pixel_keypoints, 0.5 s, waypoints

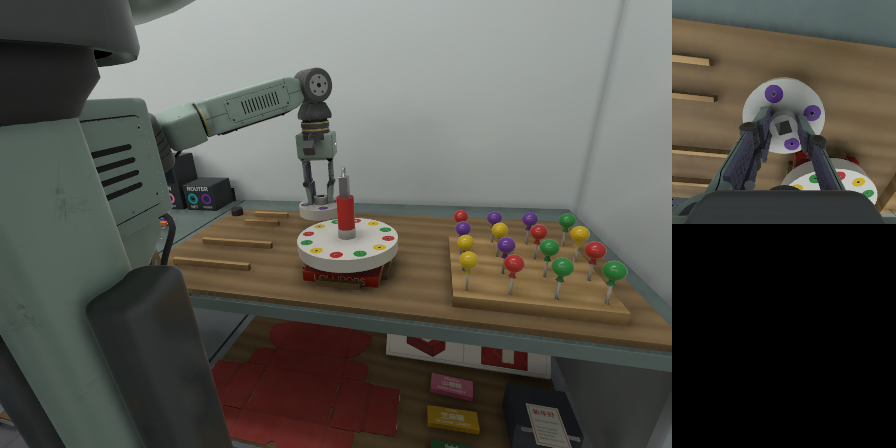R -36 -70 806, 6 92 38, 98 0 -17, 32. Base. Camera 335, -6 -92 -38

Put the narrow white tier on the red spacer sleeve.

R488267229483372255502372238
